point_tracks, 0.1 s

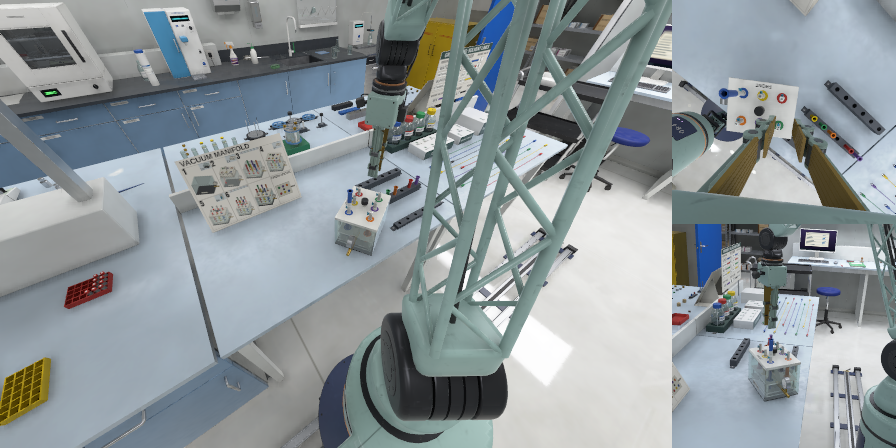R 137 -198 779, -2 68 74, 40 -67 62, 35. Base. Head -33 48. Camera 727, 0 -67 -74
0: (380.0, 132.5, 0.691)
1: (372.0, 170.2, 0.762)
2: (376.5, 162.2, 0.796)
base: (0.000, 0.000, 0.000)
head: (-0.568, 0.835)

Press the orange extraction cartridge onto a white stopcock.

0: (389.5, 129.8, 0.727)
1: (381.4, 165.9, 0.800)
2: (385.5, 158.1, 0.833)
